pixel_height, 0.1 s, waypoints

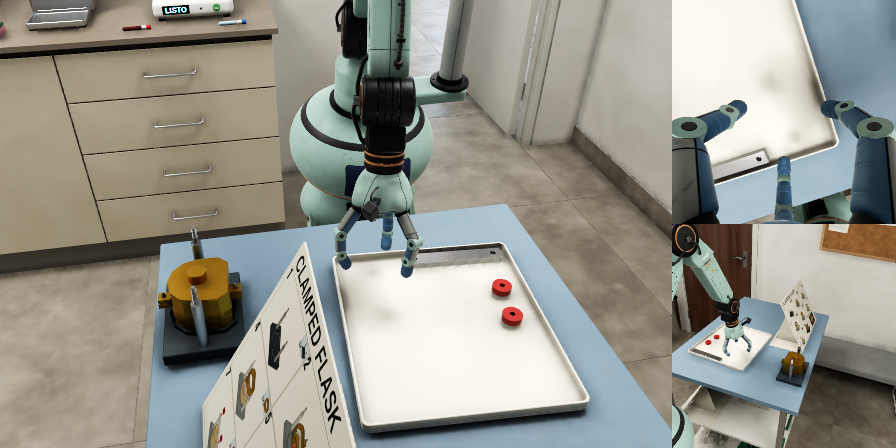R 64 621 752, -2 98 -22, -71 14 70, 93, tips 0 -54 146, 47 27 147, -47 27 147. Base. Camera 693, -1 59 81, 100 1 0

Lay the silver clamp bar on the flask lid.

R392258065510500500499t500501500i500500500m500500500 B500500500
